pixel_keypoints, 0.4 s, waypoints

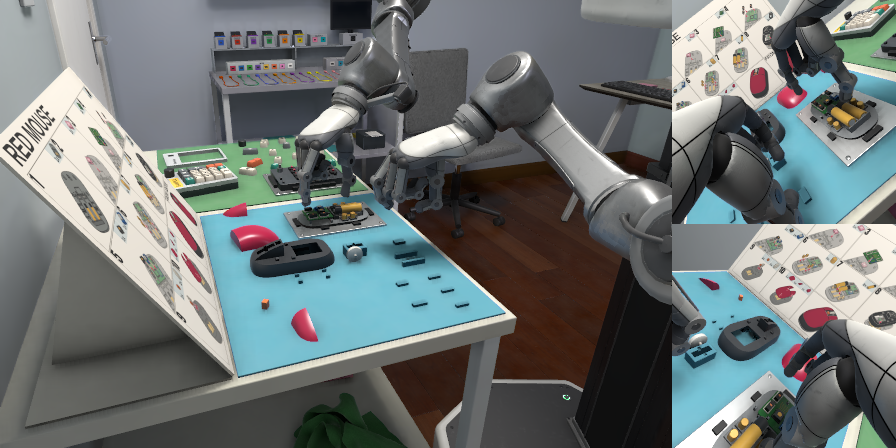R -15 -51 808, 1 96 28, -77 19 -62, 47, tips 12 7 133, 16 94 135, 7 47 80, -11 43 71. L 106 -24 748, -16 88 45, 97 7 21, 20, tips 16 -25 122, 17 -76 124, 7 -47 80, -10 -44 71. Base. Camera 363, 0 -90 -44

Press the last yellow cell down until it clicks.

R489347494504456484464456506t500500500i500500500m500500500r500500500 L585365499t500500500i500500500m500500500r500500500 B500500500
